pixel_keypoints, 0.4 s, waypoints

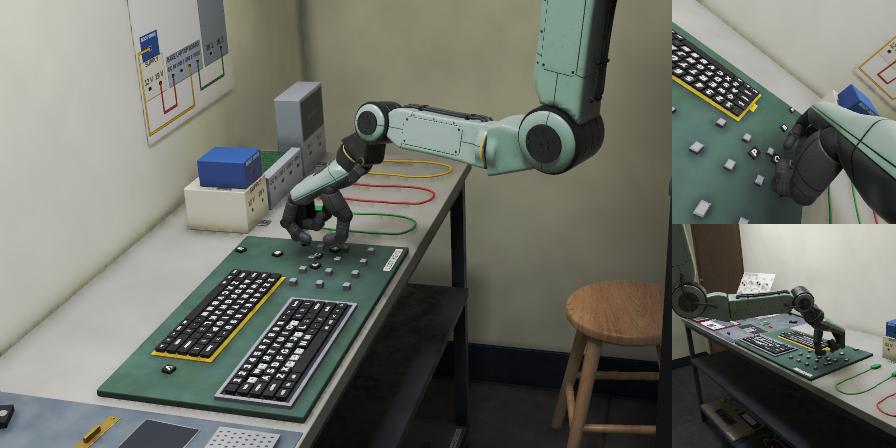R -31 37 1841, 6 92 39, -93 -9 36, 10, tips 22 36 129, 23 77 131, 8 53 89, -13 48 79. Camera 782, -7 -92 -39

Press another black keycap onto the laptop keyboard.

R478437503491531503473529504t500500500i500500500m500499499r500500499
